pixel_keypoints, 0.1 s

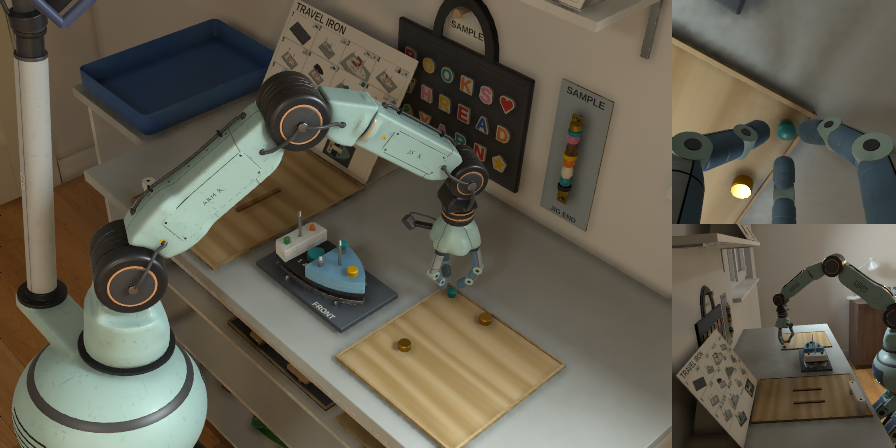R 220 105 1817, -1 78 62, 75 -40 52, 27, tips 0 -21 147, 19 11 147, -19 11 147. Base. Camera 1261, 0 -78 -62

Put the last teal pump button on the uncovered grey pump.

R621510502609589503623576501t500500500i500500500m501499500
